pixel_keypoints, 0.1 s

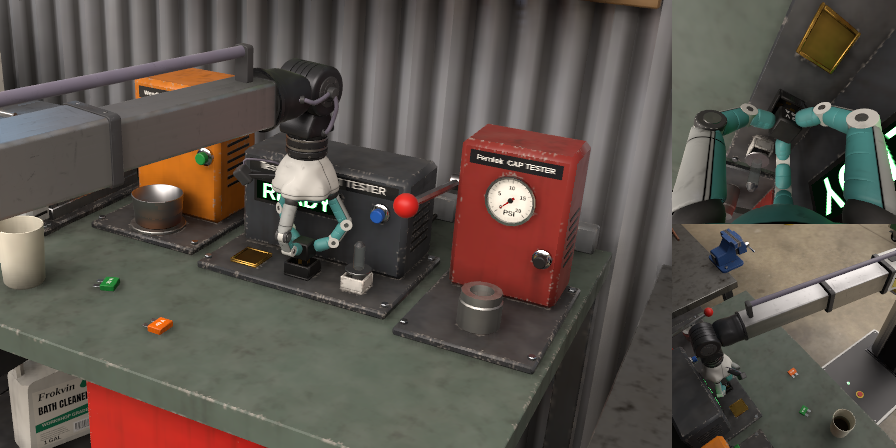R -49 37 1320, -5 92 40, 47 -33 82, 28, tips 0 -19 132, 20 11 132, -21 11 132. Camera 1504, 5 -92 -39

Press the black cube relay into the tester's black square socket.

R468445507460563512471551502t500501500i493498496m508498496
